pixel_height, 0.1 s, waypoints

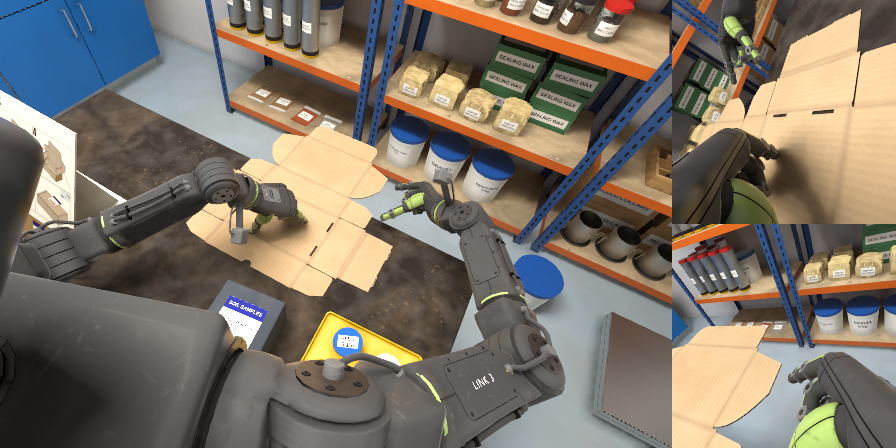R 185 670 561, -76 61 23, 39 14 91, 72, tips 15 -12 123, 15 105 124, 6 44 75, -10 40 66, -21 39 60. L -76 690 492, -5 98 17, -96 0 -29, 73, tips 14 13 123, 15 -106 124, 6 -44 75, -10 -40 66, -22 -39 60. Base. Camera 702, 6 81 59, 100 -7 0

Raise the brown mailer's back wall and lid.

R391202022500500500501t500500500i500500500m500500500l501499500 L278225009500500501498t501499500i501500501m500500500r500501501l501501500 B500500500
